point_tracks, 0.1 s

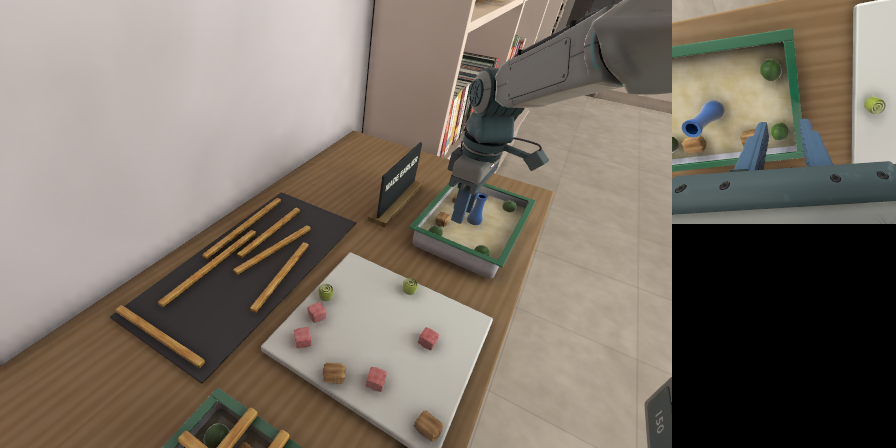R 239 -25 728, -5 78 62, -61 47 -64, 34. Base. Camera 537, 4 -79 -62
0: (479.8, 152.7, 0.653)
1: (467.5, 203.4, 0.745)
2: (456.1, 216.4, 0.710)
base: (0.000, 0.000, 0.000)

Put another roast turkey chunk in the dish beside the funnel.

0: (478.0, 171.6, 0.616)
1: (465.4, 222.6, 0.708)
2: (453.1, 237.1, 0.674)
